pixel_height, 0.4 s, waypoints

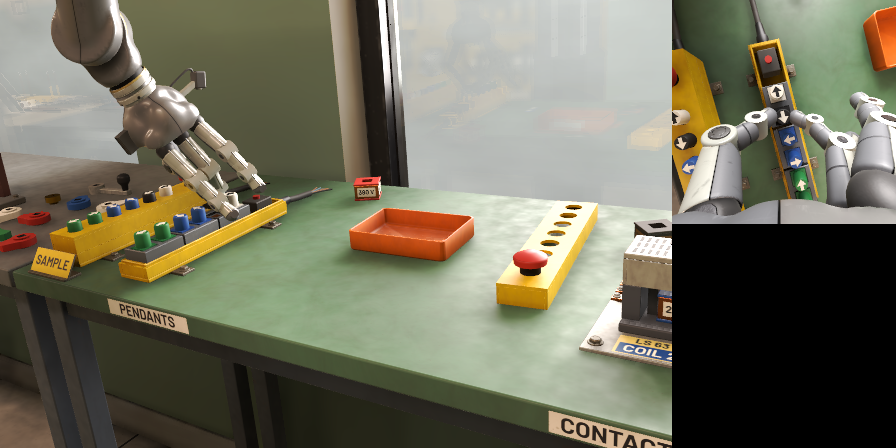R -223 284 1052, 38 89 25, 63 -5 -78, 15, tips 0 -21 175, 30 94 176, 0 17 177, -30 103 173. Base. Camera 371, -3 32 95, 100 10 0

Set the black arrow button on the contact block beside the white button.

R210196074500500500486t500512496i500500500m500480492r500505497 B500500500
